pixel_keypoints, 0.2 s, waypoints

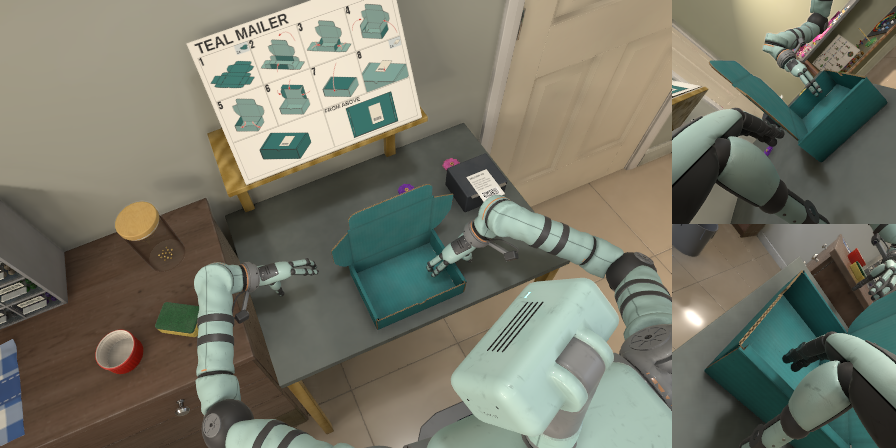R 281 103 1170, 10 45 89, -95 31 -6, 81, tips 12 -9 104, 18 87 105, 3 88 106. L -89 134 1117, 45 34 83, -80 57 20, 81, tips 13 11 103, 18 -89 104, 3 -90 106. Base. Camera 1876, -12 -54 -84

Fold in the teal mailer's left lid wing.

R621524485t500500501i500500500m500500500 L432564500t500499500i500500500m500500500 B500500500
